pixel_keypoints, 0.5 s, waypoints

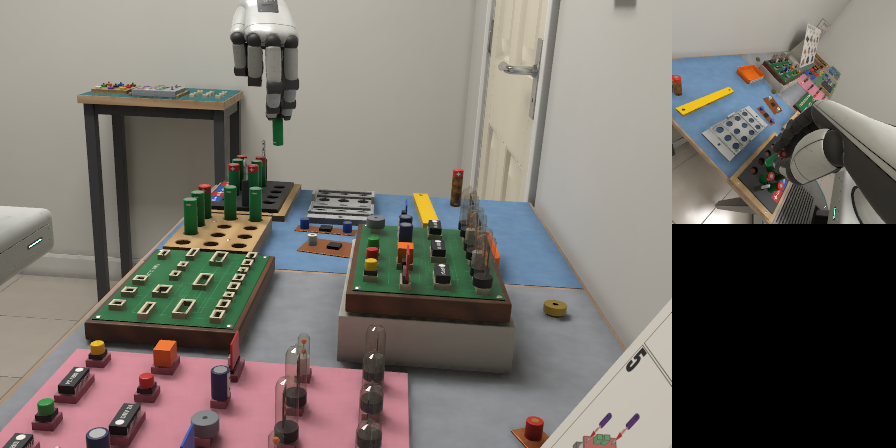R -99 -200 1200, -4 95 30, 17 30 -94, 8, tips 22 53 176, 34 80 178, 8 83 178, -14 61 80, -31 59 72. Base. Camera 338, 4 -95 -31

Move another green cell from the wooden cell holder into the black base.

R444260517442364514444366520t501510497i499495498m500494498r500500500l501500500 B500500500
